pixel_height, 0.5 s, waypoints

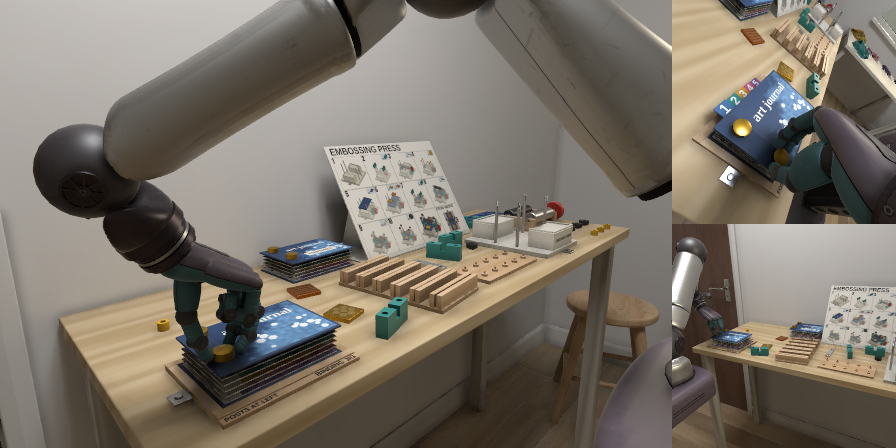R -137 232 447, 0 100 0, 68 0 74, 20, tips 17 30 124, 24 63 125, 6 66 127, -10 43 56, -22 42 51. Base. Camera 298, -1 21 98, 100 3 0

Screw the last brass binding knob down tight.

R221343067500408500511t499494500i500506500m500505499r500499505l501498507 B500500500
